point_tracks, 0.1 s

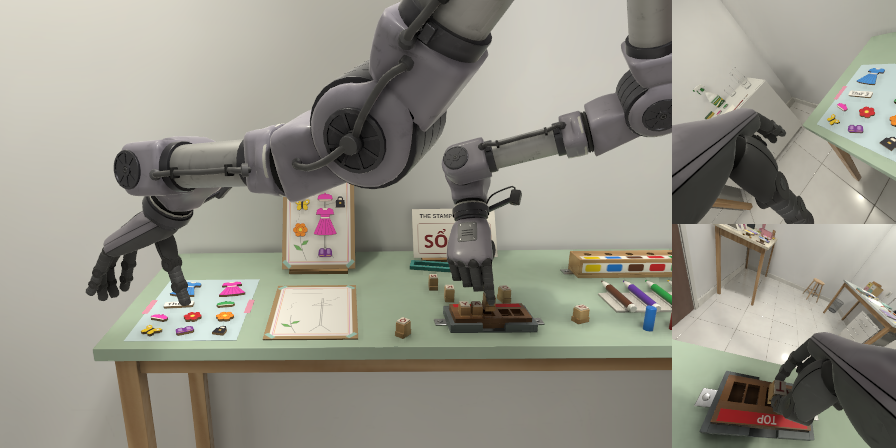R 272 127 975, 22 93 28, -32 34 -89, 7, tips 14 31 124, 22 60 125, 5 45 63, -12 43 56, -28 41 51. L -272 99 794, 2 95 30, 93 9 -36, 96, tips 15 12 123, 26 -105 124, 5 -106 125, -16 -106 122, -40 -102 103. Base. Camera 477, -2 -95 -30
0: (476.5, 231.7, 0.942)
1: (486.9, 290.5, 0.987)
2: (485.8, 297.2, 0.964)
3: (0.014, 0.031, 0.124)
4: (0.022, 0.060, 0.125)
5: (0.005, 0.045, 0.063)
6: (-0.012, 0.043, 0.056)
7: (-0.028, 0.041, 0.051)
10: (139.2, 212.2, 0.758)
11: (182.3, 296.6, 0.773)
12: (118.2, 285.6, 0.815)
13: (0.015, 0.012, 0.123)
14: (0.026, -0.105, 0.124)
15: (0.005, -0.106, 0.125)
16: (-0.016, -0.106, 0.122)
17: (-0.040, -0.102, 0.103)
base: (0.000, 0.000, 0.000)

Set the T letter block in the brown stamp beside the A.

0: (476.7, 233.1, 0.943)
1: (487.0, 292.4, 0.986)
2: (486.2, 297.5, 0.968)
3: (0.018, 0.049, 0.118)
4: (0.021, 0.042, 0.118)
10: (139.3, 212.2, 0.758)
11: (182.4, 296.6, 0.774)
12: (118.4, 285.6, 0.815)
